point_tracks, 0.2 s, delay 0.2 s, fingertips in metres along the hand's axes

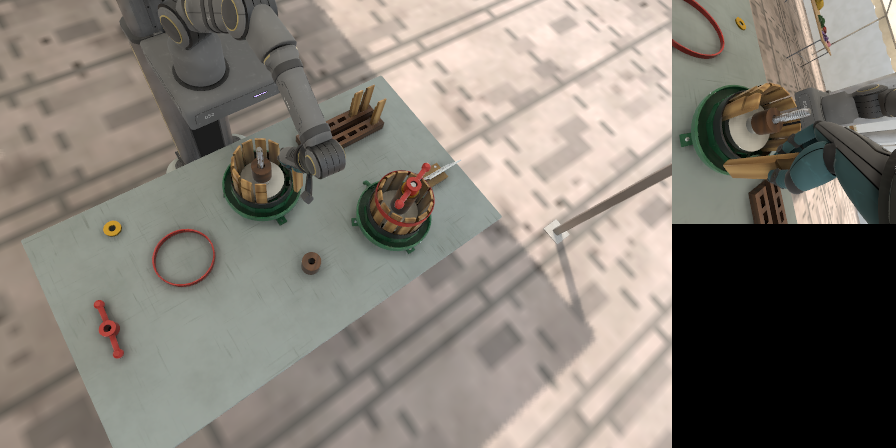R -95 -137 923, 11 15 98, -85 -50 18, 7, tips 12 29 104, 20 49 105, 6 49 105. Base. Camera 1775, 13 -38 -92
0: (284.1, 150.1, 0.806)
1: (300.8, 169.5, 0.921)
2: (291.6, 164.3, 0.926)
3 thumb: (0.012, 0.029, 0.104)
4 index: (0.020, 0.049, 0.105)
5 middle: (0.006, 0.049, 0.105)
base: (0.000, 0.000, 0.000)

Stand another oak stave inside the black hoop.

0: (256.8, 154.5, 0.787)
1: (276.8, 176.0, 0.901)
2: (272.3, 169.6, 0.906)
3 thumb: (0.014, 0.044, 0.099)
4 index: (0.018, 0.041, 0.102)
5 middle: (0.005, 0.042, 0.102)
